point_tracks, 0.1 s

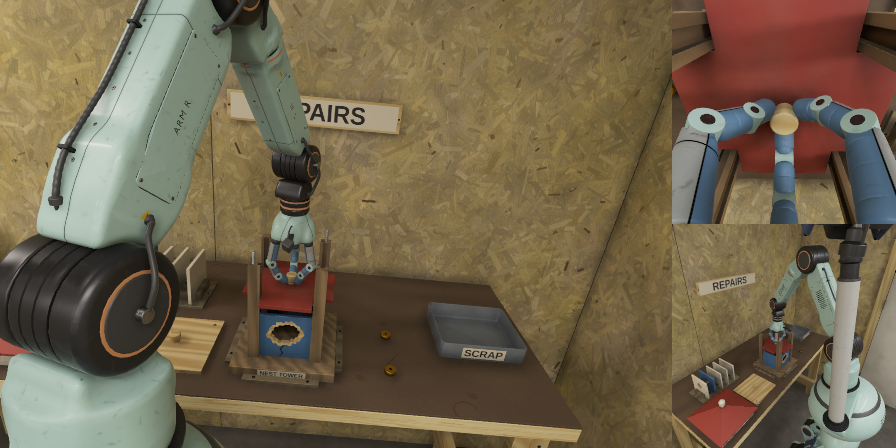R -95 112 845, -8 92 38, -85 -26 46, 18, tips 0 -16 146, 15 9 146, -15 9 146. Base. Camera 610, 9 -92 -37
0: (293.1, 223.6, 0.800)
1: (298.0, 277.5, 0.836)
2: (284.1, 271.9, 0.854)
3: (0.000, -0.016, 0.146)
4: (0.015, 0.009, 0.146)
5: (-0.015, 0.009, 0.146)
base: (0.000, 0.000, 0.000)

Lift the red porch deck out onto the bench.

0: (293.8, 208.6, 0.788)
1: (296.0, 262.9, 0.828)
2: (287.4, 259.7, 0.838)
3: (0.000, -0.001, 0.138)
4: (-0.003, -0.002, 0.135)
5: (0.003, -0.002, 0.135)
